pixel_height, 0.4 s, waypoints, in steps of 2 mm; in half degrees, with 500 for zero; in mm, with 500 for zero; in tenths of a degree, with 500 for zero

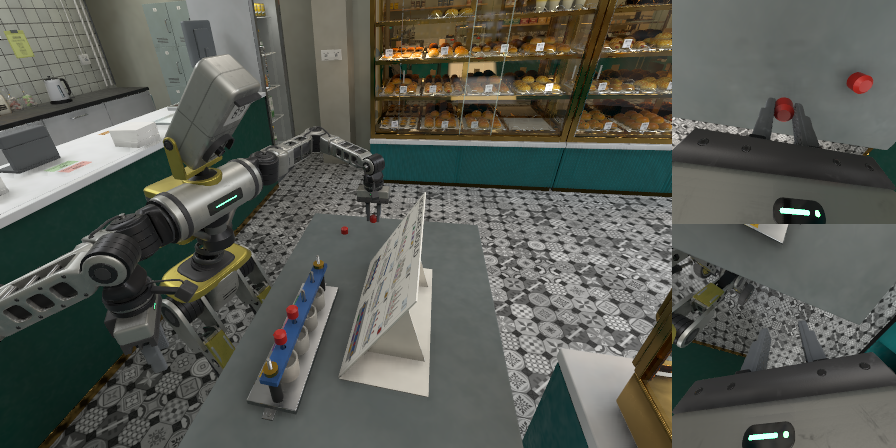R -339 487 388, 0 100 0, 36 0 -93, 39. L 102 633 1068, 0 100 0, -96 0 26, 25. Base. Camera 1529, -3 52 85, 100 6 0

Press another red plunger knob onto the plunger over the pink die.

R159353521 L357223479500500500487 B500500500
